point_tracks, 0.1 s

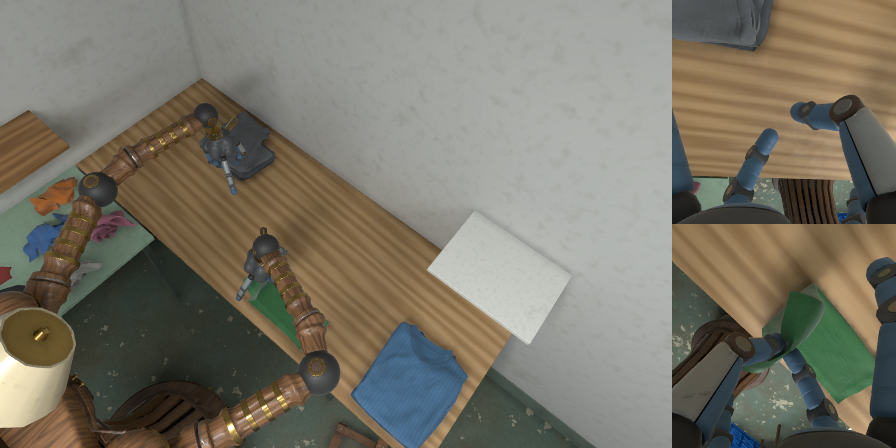R -264 179 1644, -18 38 91, 75 65 -12, 3, tips 0 -11 180, 116 0 177, 0 12 179, -116 0 177. L -414 -237 1795, 8 46 89, 97 -25 4, 28, tips 0 24 179, 146 0 157, 0 -23 178, -146 0 158. Base. Camera 2520, 6 -49 -87
0: (262.9, 262.9, 1.535)
1: (259.1, 270.9, 1.645)
2: (263.8, 275.2, 1.643)
3: (0.000, -0.011, 0.180)
4: (0.116, 0.000, 0.177)
5: (0.000, 0.012, 0.179)
6: (-0.116, 0.000, 0.177)
10: (219.8, 143.8, 1.688)
11: (235.0, 161.0, 1.796)
12: (223.2, 163.9, 1.794)
13: (0.000, 0.024, 0.179)
14: (0.146, 0.000, 0.157)
15: (0.000, -0.023, 0.178)
16: (-0.146, 0.000, 0.158)
base: (0.000, 0.000, 0.000)

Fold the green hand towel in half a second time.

0: (263.6, 263.0, 1.534)
1: (260.0, 271.4, 1.644)
2: (264.1, 275.1, 1.641)
3: (0.000, 0.021, 0.156)
5: (0.000, -0.031, 0.143)
10: (219.8, 143.8, 1.689)
11: (235.1, 160.9, 1.796)
12: (223.1, 163.9, 1.794)
13: (0.000, 0.024, 0.178)
14: (0.147, 0.000, 0.157)
15: (0.000, -0.024, 0.178)
